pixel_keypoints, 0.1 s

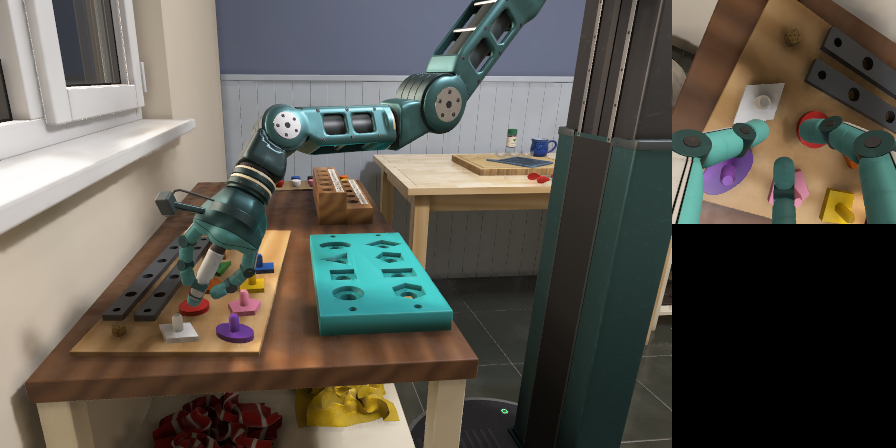R -190 89 646, -47 81 35, 3 -38 92, 31, tips 0 -23 153, 20 12 152, -20 12 152. Base. Camera 1154, 1 -95 -31

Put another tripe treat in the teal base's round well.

R394490500355608496367579503t500500500i501500500m500501500 B500500500
